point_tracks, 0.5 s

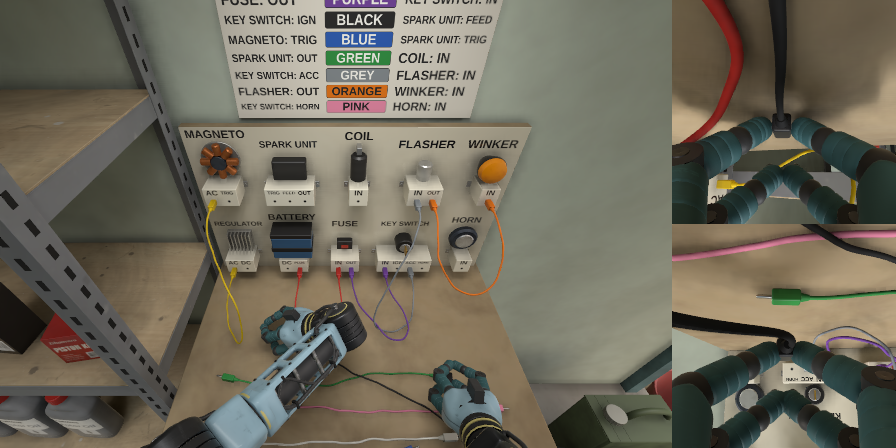R 214 280 593, 7 -12 99, -100 -5 6, 5, tips 19 -9 130, 19 12 130, -19 4 130, -19 -5 130. L -143 238 721, -71 25 66, -42 60 -68, 11, tips 18 12 131, 19 -15 131, -19 -8 131, -19 6 132. Base. Head 0 41. Camera 1500, 0 -76 -66
0: (475.0, 422.2, 0.474)
1: (458.0, 375.0, 0.592)
2: (444.4, 374.0, 0.593)
3: (0.019, -0.009, 0.130)
4: (0.019, 0.012, 0.130)
5: (-0.019, 0.004, 0.130)
6: (-0.019, -0.005, 0.130)
10: (306.2, 327.3, 0.642)
11: (267.4, 334.8, 0.711)
12: (275.0, 323.6, 0.732)
13: (0.018, 0.012, 0.131)
14: (0.019, -0.015, 0.131)
15: (-0.019, -0.008, 0.131)
16: (-0.019, 0.006, 0.132)
base: (0.000, 0.000, 0.000)
head: (0.001, 0.714)

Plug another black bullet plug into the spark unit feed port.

0: (427.9, 370.5, 0.533)
1: (415.9, 336.5, 0.652)
2: (406.1, 336.5, 0.652)
3: (0.019, 0.024, 0.106)
4: (0.019, -0.034, 0.087)
5: (-0.019, -0.039, 0.084)
6: (-0.019, 0.038, 0.085)
10: (305.0, 322.1, 0.594)
11: (270.9, 320.5, 0.681)
12: (277.7, 314.0, 0.693)
13: (0.018, -0.009, 0.120)
14: (0.019, 0.015, 0.113)
15: (-0.019, 0.025, 0.109)
16: (-0.019, -0.027, 0.108)
head: (0.003, 0.713)
